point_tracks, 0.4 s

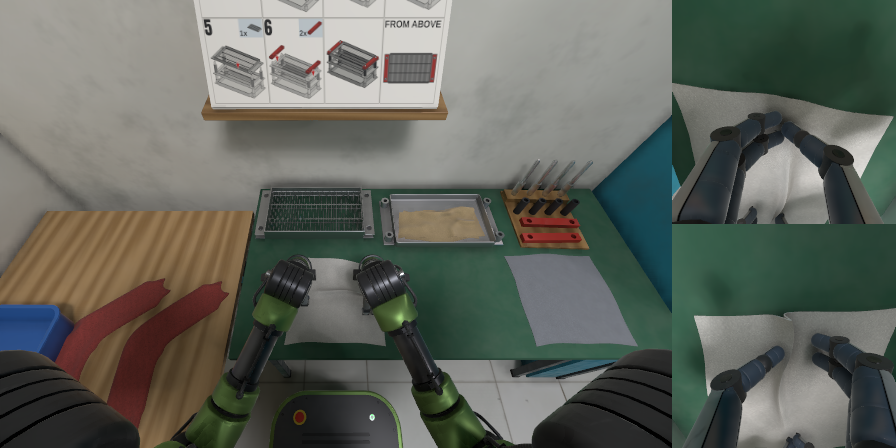R 86 187 792, 0 58 81, 0 81 -58, 29, tips 0 -8 146, 12 38 147, -12 38 147. L -89 187 791, 0 59 81, 0 -81 59, 0, tips 0 6 146, 12 -11 148, -12 -6 147. Base. Head 0 55. Camera 1573, 0 -57 -82
0: (371.8, 273.3, 0.695)
1: (366.8, 284.8, 0.807)
2: (368.0, 302.4, 0.778)
3: (0.000, -0.008, 0.146)
4: (0.012, 0.038, 0.147)
5: (-0.012, 0.038, 0.147)
10: (296.8, 273.3, 0.694)
11: (301.6, 290.0, 0.797)
12: (301.1, 297.2, 0.785)
13: (0.000, 0.006, 0.146)
14: (0.012, -0.011, 0.148)
15: (-0.012, -0.006, 0.147)
base: (0.000, 0.000, 0.000)
head: (-0.001, 0.959)

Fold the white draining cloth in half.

0: (371.7, 273.2, 0.695)
1: (366.8, 286.7, 0.804)
2: (367.7, 300.2, 0.782)
3: (0.000, 0.001, 0.142)
4: (0.012, 0.032, 0.146)
5: (-0.012, 0.033, 0.146)
10: (296.8, 273.9, 0.698)
11: (301.7, 290.4, 0.801)
12: (301.2, 297.6, 0.789)
13: (0.000, -0.017, 0.132)
14: (0.012, 0.011, 0.137)
15: (-0.012, 0.014, 0.137)
